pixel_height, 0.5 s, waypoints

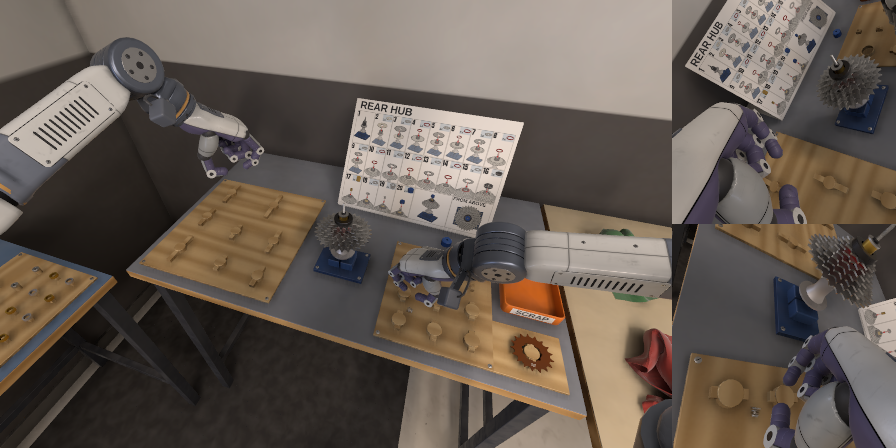R 153 536 360, 0 100 -1, -72 1 69, 8, tips 17 30 106, 18 64 108, 7 43 74, -10 40 66, -21 39 60. L -190 335 497, 0 100 0, -85 0 -52, 16, tips 17 -25 106, 17 -69 108, 6 -43 74, -10 -40 66, -21 -39 60. Base. Head -17 43. Camera 592, 0 69 73, 100 0 0

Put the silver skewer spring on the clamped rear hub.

R419297057501469501499t500500501i500500500m500500500l500500500 L235172257t501500501i500500500m500500499r500500499l500500500 B500500500 E501500
